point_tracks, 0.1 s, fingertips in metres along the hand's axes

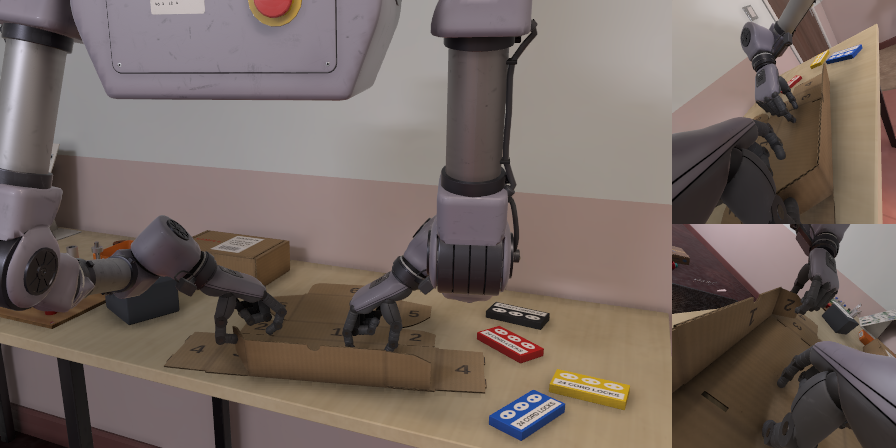R 62 215 1140, 0 96 27, -99 -4 16, 26, tips 18 20 124, 23 78 125, 5 44 73, -11 40 65, -27 37 58. L -140 192 1108, 14 94 32, -91 24 -32, 29, tips 16 -16 108, 24 -77 110, 5 -44 74, -11 -40 66, -27 -37 59. Base. Camera 533, -1 -96 -27
0: (371.7, 282.3, 1.108)
1: (384.0, 348.2, 1.136)
2: (357.7, 346.2, 1.144)
3 thumb: (0.018, 0.020, 0.124)
4 index: (0.023, 0.078, 0.125)
5 middle: (0.005, 0.044, 0.073)
6 ring: (-0.011, 0.040, 0.065)
7 little: (-0.027, 0.037, 0.058)
10: (238.4, 272.2, 1.069)
11: (237.6, 341.6, 1.100)
12: (265.5, 332.9, 1.115)
13 thumb: (0.016, -0.016, 0.108)
14 index: (0.024, -0.077, 0.110)
15 middle: (0.005, -0.044, 0.074)
16 ring: (-0.011, -0.040, 0.066)
17 little: (-0.027, -0.037, 0.059)
base: (0.000, 0.000, 0.000)

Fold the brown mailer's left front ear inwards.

0: (372.7, 290.7, 1.106)
1: (391.9, 356.8, 1.132)
2: (353.2, 354.3, 1.143)
3 thumb: (0.015, 0.004, 0.124)
4 index: (0.024, 0.089, 0.126)
5 middle: (0.005, 0.044, 0.072)
6 ring: (-0.011, 0.040, 0.064)
10: (255.5, 272.4, 1.070)
11: (254.7, 341.7, 1.101)
12: (283.0, 334.6, 1.110)
13 thumb: (0.016, -0.017, 0.108)
14 index: (0.024, -0.076, 0.109)
